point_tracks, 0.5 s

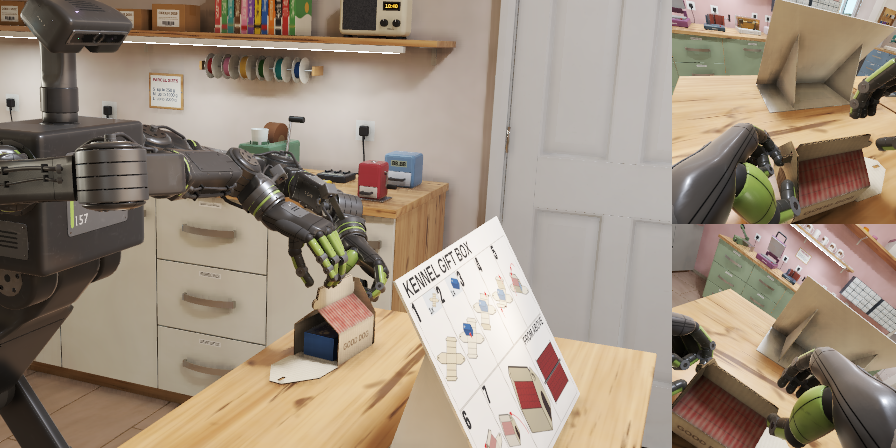R -23 88 1403, 21 96 18, 89 -11 -45, 34, tips 15 23 124, 21 71 125, 4 72 126, -13 71 122, -28 91 108. L 25 136 1518, -38 81 -45, -87 -13 48, 9, tips 18 -30 107, 18 -64 108, 6 -44 74, -10 -40 66, -21 -39 60. Base. Camera 529, 3 -98 -22
0: (304.8, 206.1, 1.381)
1: (306.4, 278.2, 1.416)
2: (335.4, 275.6, 1.391)
3: (0.015, 0.023, 0.124)
4: (0.021, 0.071, 0.125)
5: (0.004, 0.072, 0.126)
6: (-0.013, 0.071, 0.122)
7: (-0.028, 0.091, 0.108)
10: (373.1, 244.2, 1.572)
11: (341.8, 298.6, 1.525)
12: (356.3, 301.5, 1.511)
13: (0.018, -0.030, 0.107)
14: (0.018, -0.064, 0.108)
15: (0.006, -0.044, 0.074)
16: (-0.010, -0.040, 0.066)
17: (-0.021, -0.039, 0.060)
base: (0.000, 0.000, 0.000)

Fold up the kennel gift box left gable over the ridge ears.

0: (304.9, 205.1, 1.376)
1: (305.1, 277.1, 1.413)
2: (333.8, 275.6, 1.387)
5: (0.004, 0.071, 0.126)
7: (-0.027, 0.074, 0.109)
10: (373.2, 244.3, 1.572)
11: (341.9, 298.7, 1.525)
12: (356.4, 301.6, 1.511)
13: (0.017, -0.030, 0.106)
14: (0.017, -0.064, 0.108)
